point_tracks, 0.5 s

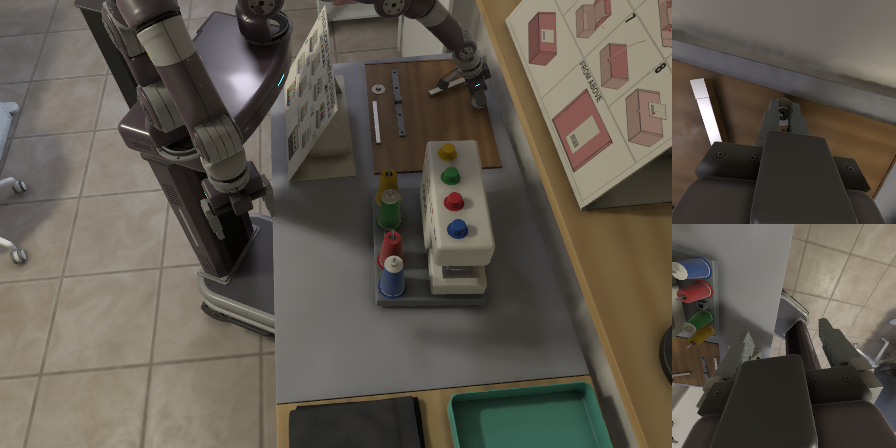R -172 -9 1035, 5 55 83, -89 40 -21, 94. L 433 -378 1647, 42 46 79, 14 82 -55, 16. Base. Camera 1226, -5 -55 -83
0: (230.2, 178.6, 0.935)
1: (271.3, 205.9, 1.047)
2: (215.3, 230.3, 1.023)
10: (470.3, 69.8, 1.553)
11: (481.1, 101.0, 1.637)
12: (477.6, 92.6, 1.657)
base: (0.000, 0.000, 0.000)

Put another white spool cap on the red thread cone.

0: (229.6, 178.9, 0.934)
1: (270.8, 206.1, 1.047)
2: (214.8, 230.6, 1.023)
10: (449.4, 60.2, 1.470)
11: (461.2, 93.8, 1.555)
12: (459.0, 86.3, 1.572)
